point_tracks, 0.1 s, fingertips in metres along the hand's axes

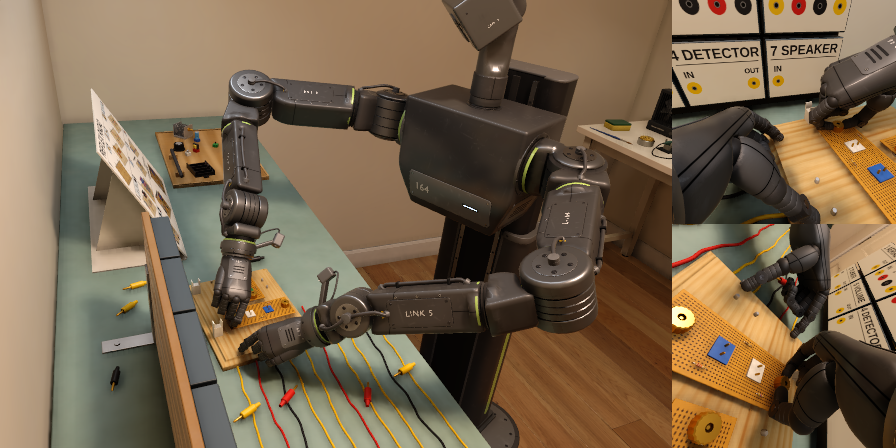R -192 174 1016, -32 85 42, 21 50 -84, 3, tips 14 28 90, 15 52 92, 5 37 55, -8 33 50, -18 33 45. L -122 205 965, -37 37 85, 88 -16 45, 57, tips 13 11 103, 13 -81 106, 5 -36 62, -9 -33 56, -18 -33 51. Base. Camera 679, 8 -87 -48
0: (246.7, 264.6, 0.965)
1: (229.8, 314.2, 1.026)
2: (230.5, 322.3, 1.006)
3 thumb: (0.014, 0.028, 0.090)
4 index: (0.015, 0.052, 0.092)
5 middle: (0.005, 0.037, 0.055)
6 ring: (-0.008, 0.033, 0.050)
7 little: (-0.018, 0.033, 0.045)
10: (285.0, 326.3, 0.863)
11: (284.9, 335.5, 0.982)
12: (243.5, 347.0, 0.947)
13 thumb: (0.013, 0.011, 0.103)
14 index: (0.013, -0.081, 0.106)
15 middle: (0.005, -0.036, 0.062)
16 ring: (-0.009, -0.033, 0.056)
17 little: (-0.018, -0.033, 0.051)
base: (0.000, 0.000, 0.000)

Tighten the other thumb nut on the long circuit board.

0: (246.2, 268.2, 0.959)
1: (231.5, 315.5, 1.026)
2: (228.5, 322.3, 1.008)
3 thumb: (0.019, 0.054, 0.072)
4 index: (0.021, 0.025, 0.070)
5 middle: (0.005, 0.037, 0.054)
6 ring: (-0.008, 0.033, 0.049)
7 little: (-0.017, 0.033, 0.044)
10: (284.9, 327.9, 0.864)
11: (284.8, 337.0, 0.983)
12: (244.8, 348.6, 0.950)
13 thumb: (0.013, 0.010, 0.103)
14 index: (0.010, -0.078, 0.106)
15 middle: (0.005, -0.036, 0.063)
16 ring: (-0.008, -0.033, 0.056)
17 little: (-0.018, -0.033, 0.050)
